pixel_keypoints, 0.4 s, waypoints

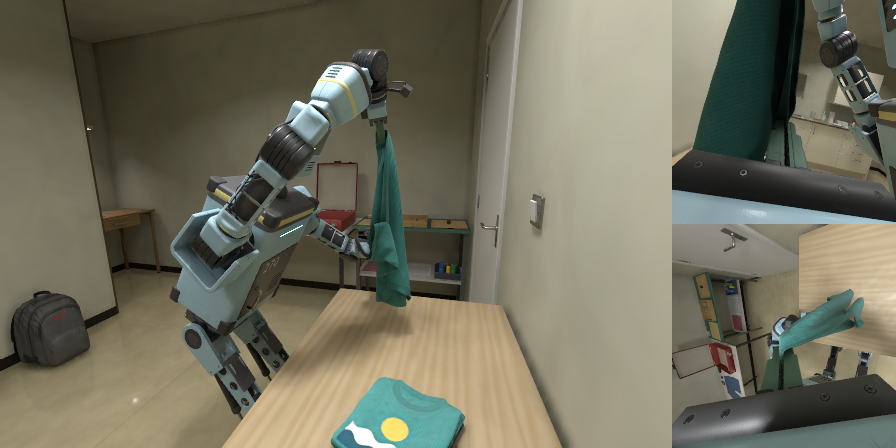R 134 -251 924, 24 69 68, -6 71 -70, 3. L 111 36 1001, -23 -6 -97, -97 -3 23, 3. Base. Camera 1346, -2 -98 -20

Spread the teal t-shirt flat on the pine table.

R538313500544369497545373503 L538517500531515499535516501 B500500500
